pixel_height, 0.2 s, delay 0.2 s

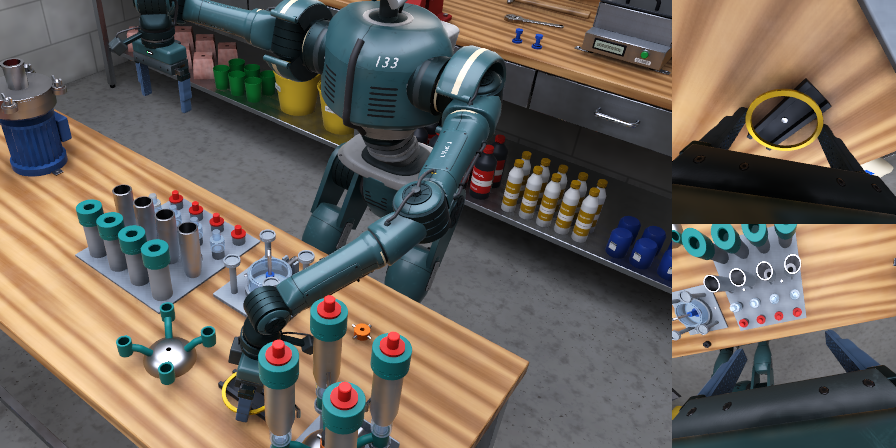R -332 630 1233, 0 100 0, -81 0 59, 110. L -116 937 726, -17 98 2, -13 0 -99, 98. Base. Camera 949, 2 61 79, 100 -4 0

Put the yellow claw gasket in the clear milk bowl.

L249376038500495500498
